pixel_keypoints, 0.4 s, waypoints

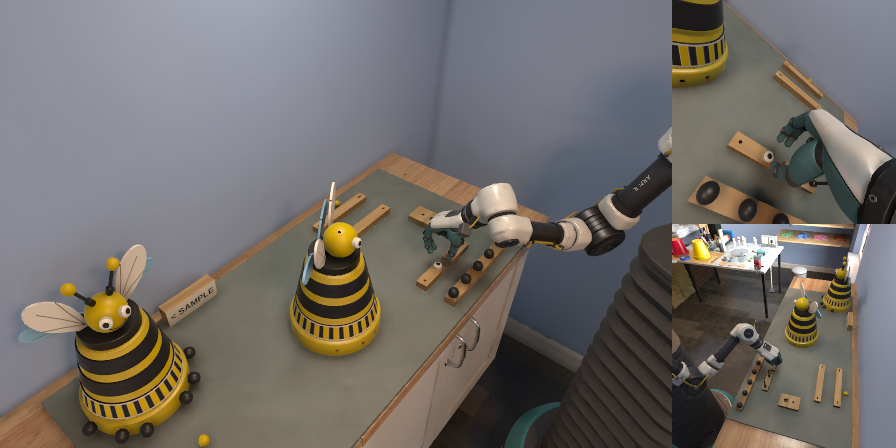R 261 68 1244, 1 78 63, -76 -41 51, 32, tips 15 23 124, 24 70 126, 6 70 125, -10 40 66, -21 39 59. Base. Camera 928, -1 -77 -63

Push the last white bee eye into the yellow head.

R607495512609555513594544510t500500500i500500500m500500500r500500500l500499500 B500500500
